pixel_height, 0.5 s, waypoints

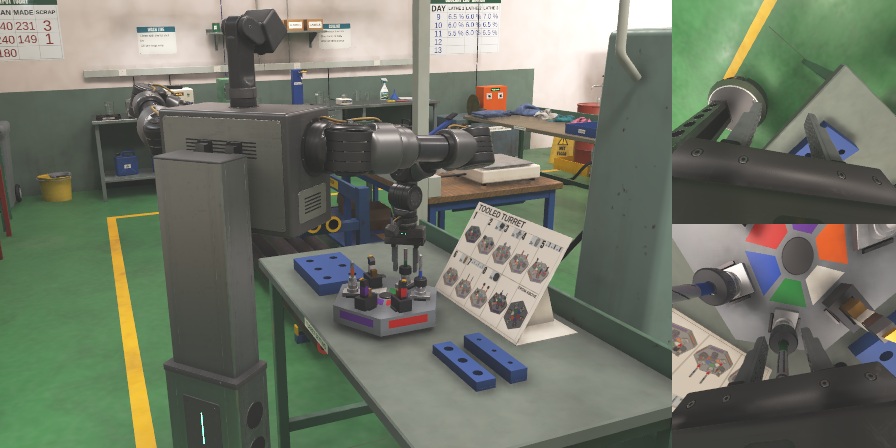R 183 633 1774, 0 100 -1, -96 1 28, 45. L -358 520 2070, 0 100 0, 71 0 71, 58. Base. Camera 751, -1 27 96, 100 2 0

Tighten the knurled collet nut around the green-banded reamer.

R404266119500420500500 L229207232 B500500500
